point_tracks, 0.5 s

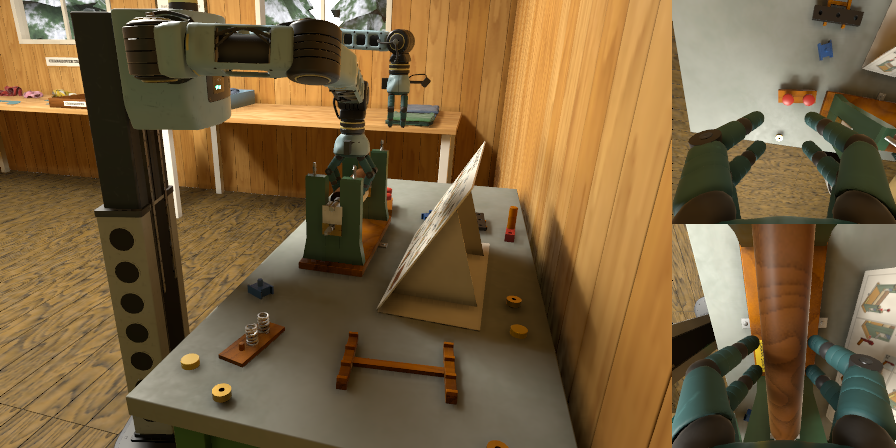R 38 -93 1169, -1 93 36, 96 11 -26, 49, tips 19 -33 130, 19 33 131, -19 33 131, -19 -33 131. L 181 -308 1402, -1 93 36, -12 36 -93, 41, tips 18 29 131, 19 -28 130, -19 -28 131, -19 29 131. Base. Camera 481, 1 -93 -36
0: (351.3, 137.5, 1.126)
1: (336.9, 184.4, 1.178)
2: (363.8, 186.9, 1.160)
3: (0.019, -0.033, 0.130)
4: (0.019, 0.033, 0.131)
5: (-0.019, 0.033, 0.131)
6: (-0.019, -0.033, 0.131)
10: (397.8, 78.1, 1.358)
11: (395.7, 121.6, 1.373)
12: (395.7, 118.5, 1.430)
13: (0.018, 0.029, 0.131)
14: (0.019, -0.028, 0.130)
15: (-0.019, -0.028, 0.131)
16: (-0.019, 0.029, 0.131)
base: (0.000, 0.000, 0.000)

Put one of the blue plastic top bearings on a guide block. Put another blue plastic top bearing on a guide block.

0: (351.5, 125.1, 1.115)
1: (335.9, 172.8, 1.169)
2: (365.3, 175.4, 1.148)
3: (0.019, -0.036, 0.130)
4: (0.019, 0.036, 0.131)
5: (-0.019, 0.036, 0.131)
6: (-0.019, -0.036, 0.131)
10: (397.8, 78.0, 1.358)
11: (395.7, 121.6, 1.373)
12: (395.7, 118.4, 1.430)
15: (-0.019, -0.029, 0.131)
